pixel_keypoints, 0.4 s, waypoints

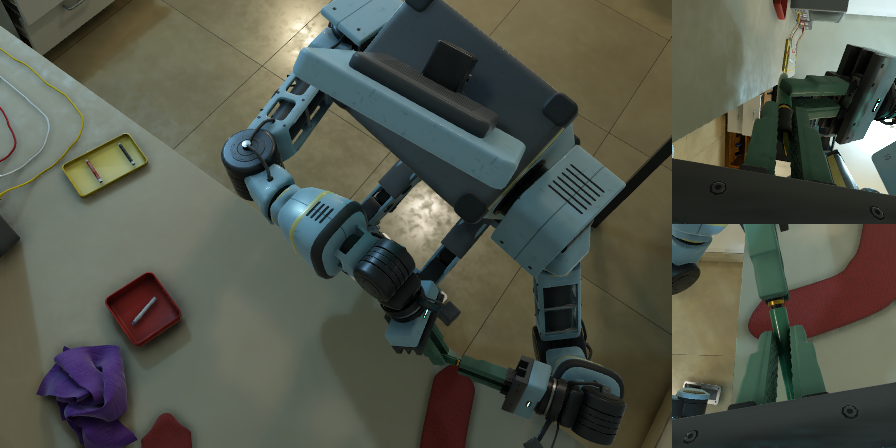R 170 213 1047, 47 70 54, -40 71 -57, 12. L 215 234 1040, -92 -30 26, -1 -63 -78, 12. Base. Camera 1142, 8 -44 -89

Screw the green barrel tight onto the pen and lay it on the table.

R571622500603683497600698503 L702751501631703509627718492 B500500500
